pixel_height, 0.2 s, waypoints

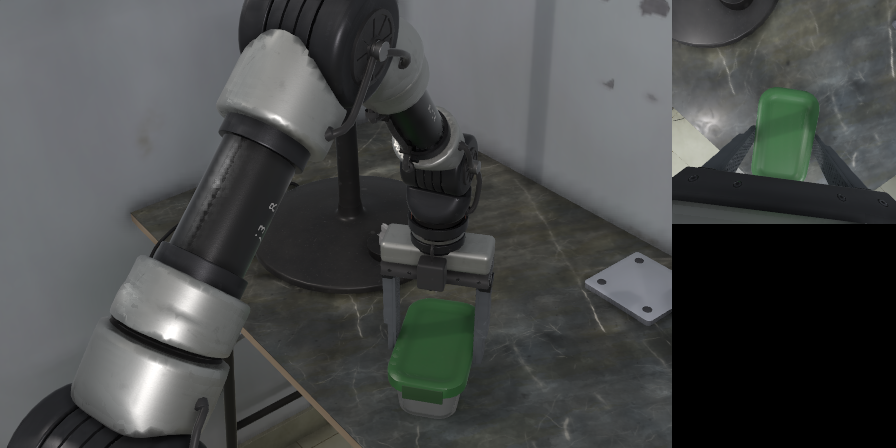R 82 779 880, -1 100 1, 96 1 -28, 97. Camera 838, -3 55 83, 100 6 0

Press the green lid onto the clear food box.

R435340065500500500490
